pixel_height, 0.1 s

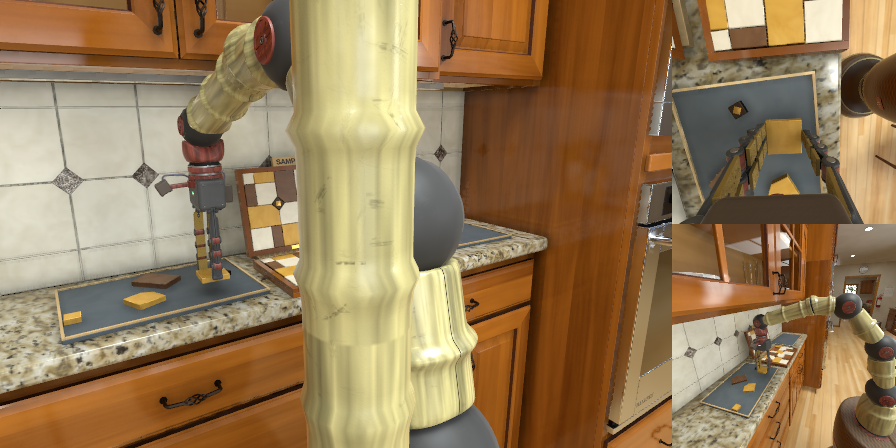R -255 287 856, -1 100 0, 49 1 -87, 54. Base. Camera 351, 0 23 97, 100 2 0

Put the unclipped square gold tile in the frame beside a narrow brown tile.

R235260067500500500495 B500500500
